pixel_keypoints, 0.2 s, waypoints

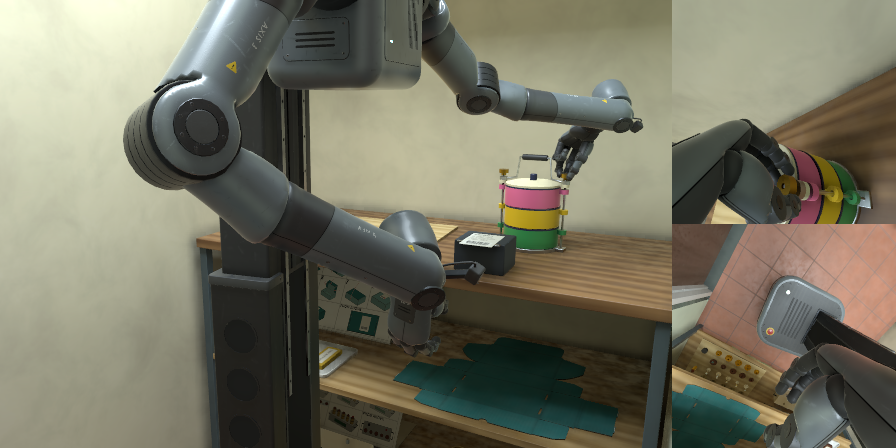R 161 161 935, 46 17 87, -37 93 1, 35, tips 17 21 124, 26 72 125, 6 73 124, -15 73 121. L 599 -130 1497, -29 94 19, 4 21 -98, 20, tips 16 -28 124, 25 -65 125, 6 -65 125, -13 -40 66. Base. Camera 1244, -1 -98 -21

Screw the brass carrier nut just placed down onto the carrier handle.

R572645500603626500592669500t500500500i500500500m500500500r500500500 L747357498731425505727423494t502488496i500506497m500504498r500500499 B500500500
